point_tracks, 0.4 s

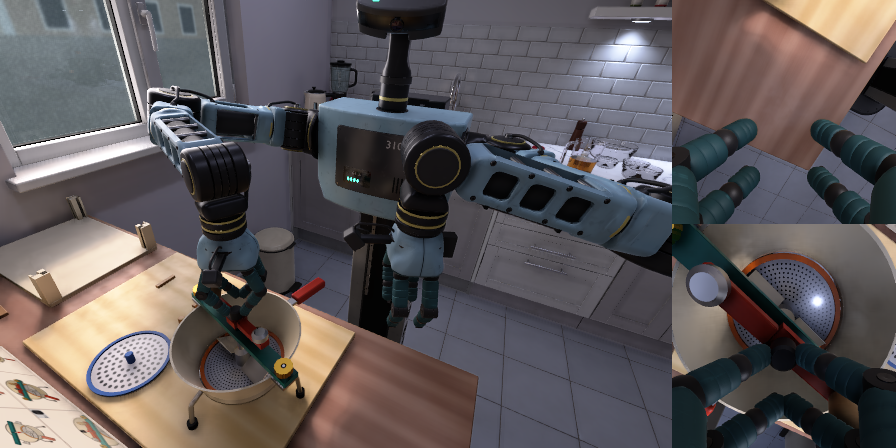R -160 123 512, -4 86 51, -100 0 -7, 12, tips 18 -15 130, 19 14 130, -19 5 127, -19 -5 127. L 96 117 456, -4 86 51, 1 -51 86, 34, tips 19 25 131, 19 -25 131, -19 -25 131, -19 25 131. Base. Camera 1422, 4 -86 -51
0: (225.8, 237.2, 0.451)
1: (246.4, 299.2, 0.514)
2: (225.8, 299.6, 0.511)
3: (0.018, -0.015, 0.130)
4: (0.019, 0.014, 0.130)
5: (-0.019, 0.005, 0.127)
6: (-0.019, -0.005, 0.127)
10: (416.1, 233.9, 0.395)
11: (398.9, 291.1, 0.480)
12: (405.5, 318.6, 0.433)
13: (0.019, 0.025, 0.131)
14: (0.019, -0.025, 0.131)
15: (-0.019, -0.025, 0.131)
16: (-0.019, 0.025, 0.131)
base: (0.000, 0.000, 0.000)

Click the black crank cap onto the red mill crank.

0: (225.3, 233.3, 0.448)
1: (242.2, 296.3, 0.510)
2: (229.3, 296.5, 0.509)
3: (0.019, -0.009, 0.128)
4: (0.019, 0.002, 0.126)
5: (-0.019, 0.002, 0.126)
6: (-0.019, -0.001, 0.126)
10: (416.2, 233.7, 0.395)
11: (399.1, 290.9, 0.480)
12: (405.7, 318.5, 0.433)
